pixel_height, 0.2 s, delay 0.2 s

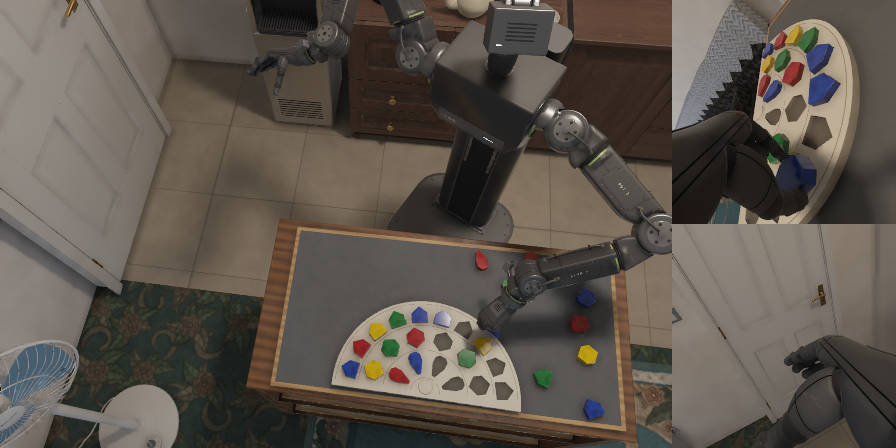R -235 1102 889, -59 53 -61, -69 6 72, 81, tips 13 -10 103, 18 89 104, 3 90 105, -11 90 102, -24 88 86. L 340 1482 364, 12 97 -22, 90 -2 44, 19, tips 13 -17 104, 12 -59 105, 6 -38 53, -9 -35 47, -18 -35 42. Base. Camera 1570, -4 91 41, 100 5 0

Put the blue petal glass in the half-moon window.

R262080468 L461344090499565501485t500490498i501510498m500500500r500500500l501501501 B500500500
